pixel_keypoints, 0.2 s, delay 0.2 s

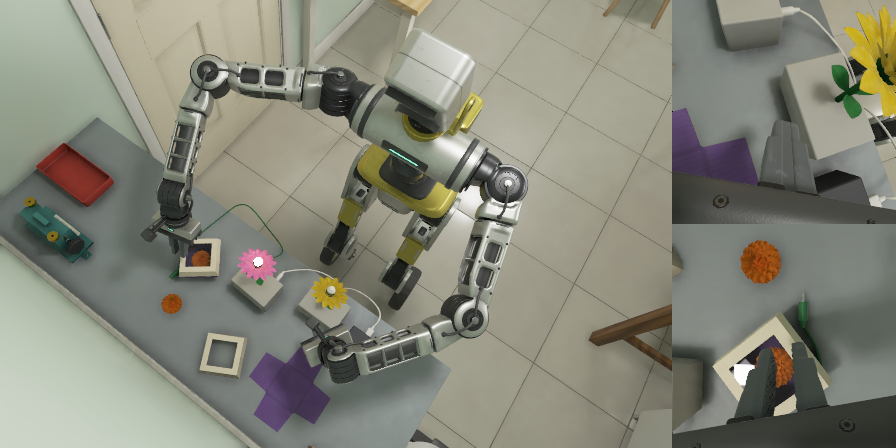R -412 70 1272, -16 68 72, -92 -36 14, 16. L -49 266 1208, -31 -15 94, 90 -38 23, 0. Base. Camera 1338, 7 -40 -91

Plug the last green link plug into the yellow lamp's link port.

R319523495330571496318562496 L493684500 B500500500
